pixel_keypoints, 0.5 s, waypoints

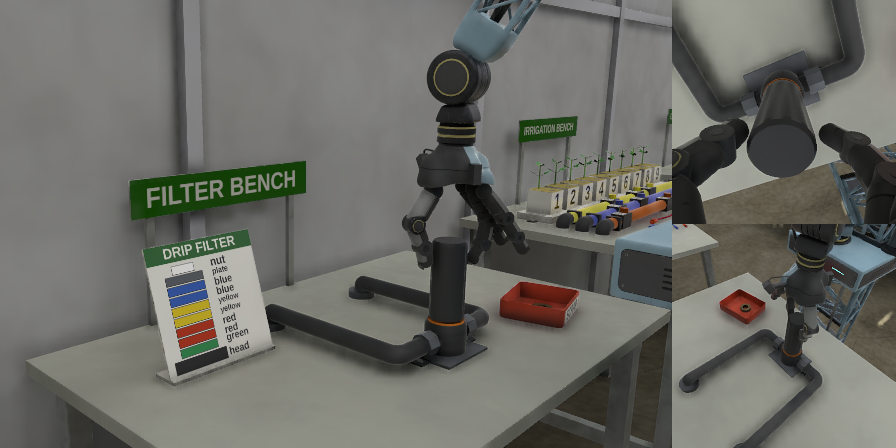R 185 46 1105, -1 98 22, 92 -7 38, 66, tips 0 -46 176, 30 119 162, 0 44 178, -30 118 163. Camera 448, 1 -98 -21

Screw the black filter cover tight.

R615432500609551480614532520t500500500i500505496m500500500r500507494
